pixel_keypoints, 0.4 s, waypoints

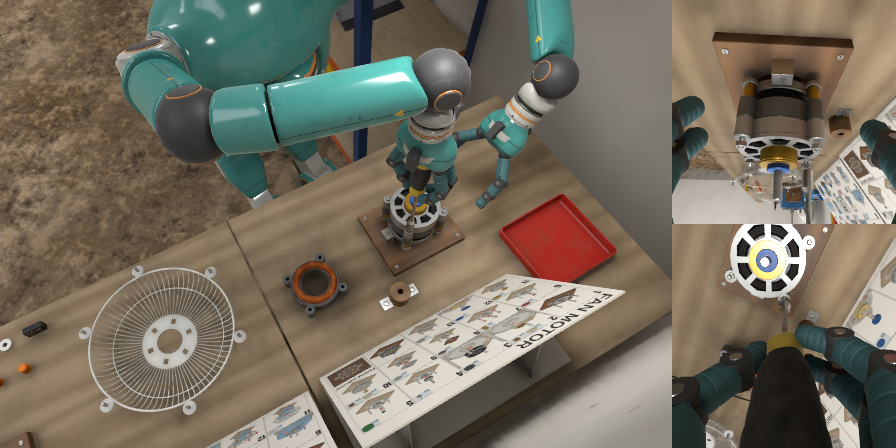R 131 -60 792, 3 47 88, 82 49 -30, 15, tips 0 -17 145, 12 15 146, -12 16 146. L 246 -90 951, -48 64 60, 48 77 -43, 105, tips 0 61 146, 12 -60 147, -12 -61 147. Base. Camera 930, -3 -47 -88

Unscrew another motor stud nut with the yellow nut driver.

R590373501580433501581450502t500523489i500483493m500483493 L669358500646467499607393501t500501500i500500500m500500500 B500500500
